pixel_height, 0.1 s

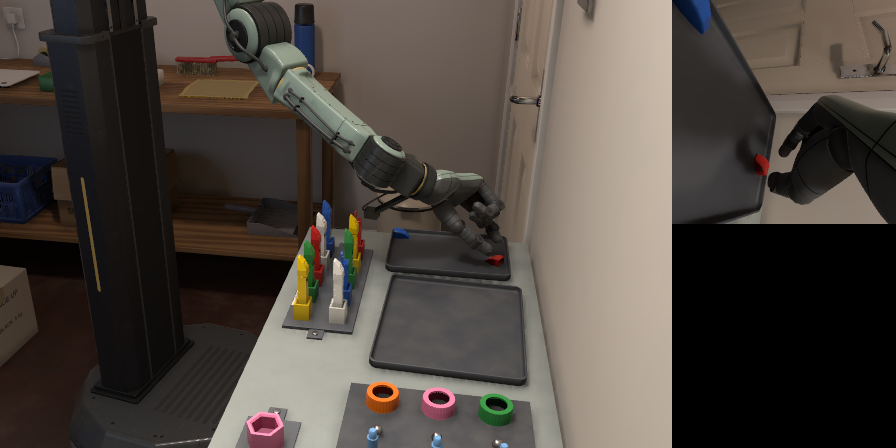R 279 569 1153, 64 69 -34, 55 -10 83, 13, tips 19 33 148, 21 79 150, 8 52 90, -14 48 79. Base. Camera 617, 0 42 91, 100 -1 0

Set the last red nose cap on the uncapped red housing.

R488240047500500500499t500500500i499499500m500500499r500500500
